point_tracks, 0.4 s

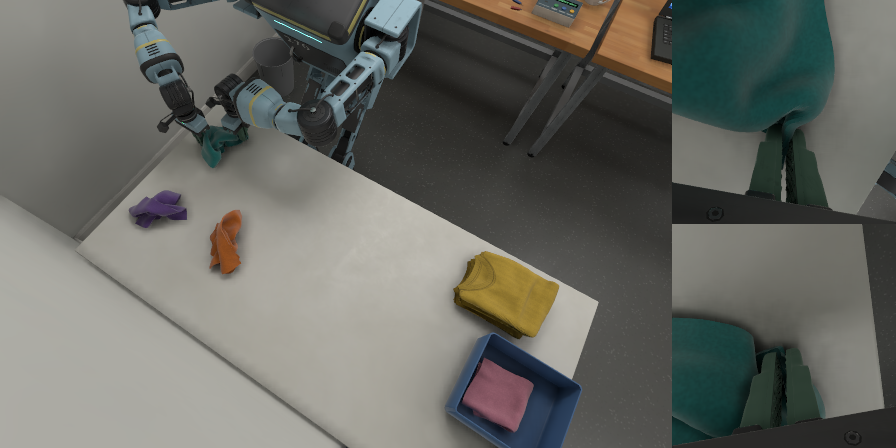R -460 -286 1310, 5 45 89, -81 -50 29, 6. L -318 -304 1319, -3 45 89, 47 -78 41, 6. Base. Camera 1898, 1 -41 -91
0: (186.6, 114.6, 1.203)
1: (203.1, 140.9, 1.306)
2: (197.6, 137.6, 1.314)
10: (235.6, 109.9, 1.212)
11: (244.8, 132.2, 1.324)
12: (240.6, 137.3, 1.314)
base: (0.000, 0.000, 0.000)

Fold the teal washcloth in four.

0: (184.5, 107.5, 1.169)
1: (200.1, 134.6, 1.274)
2: (195.3, 130.3, 1.282)
10: (233.1, 103.6, 1.176)
11: (243.1, 126.9, 1.288)
12: (239.7, 131.1, 1.281)
